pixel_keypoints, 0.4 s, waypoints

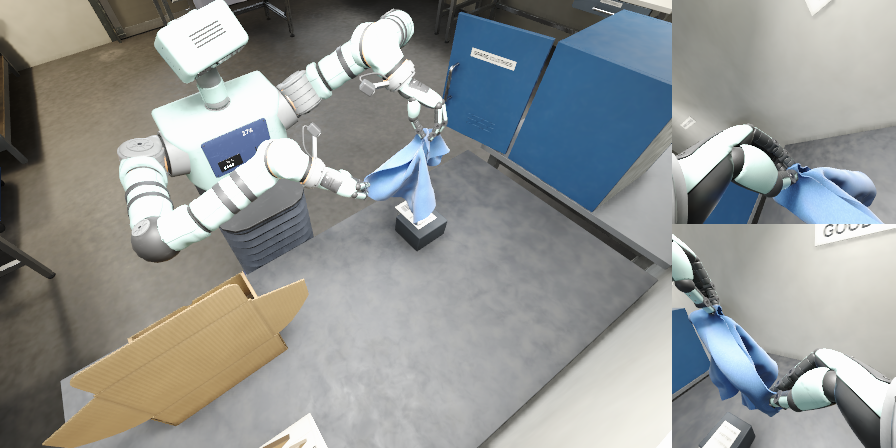R 63 -86 752, 61 -3 79, 65 60 -47, 0, tips 12 34 106, 18 43 106, 3 41 105. L 188 -185 696, 17 77 62, -93 -9 37, 1, tips 13 -34 103, 17 -48 105, 3 -48 104. Base. Camera 925, -7 -60 -79

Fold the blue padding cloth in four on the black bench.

R492411456519432468526438466t502514495i499492497m501496498 L592284540585373525592373528t501495498i500503498m500500500 B500500500
